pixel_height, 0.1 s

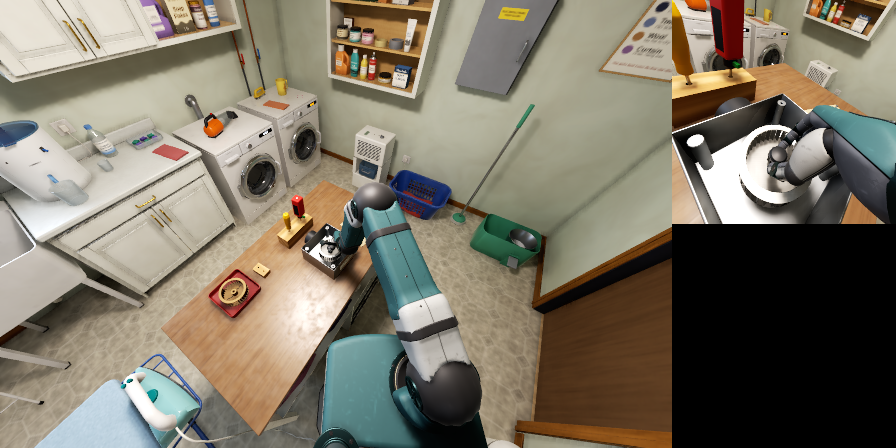R -25 880 577, -40 92 2, 22 8 97, 13, tips 14 27 124, 15 65 126, 6 44 64. Base. Camera 955, 0 78 63, 100 0 0

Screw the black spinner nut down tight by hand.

R330246073511530533487t502505499i501494499m500501499 B500500500
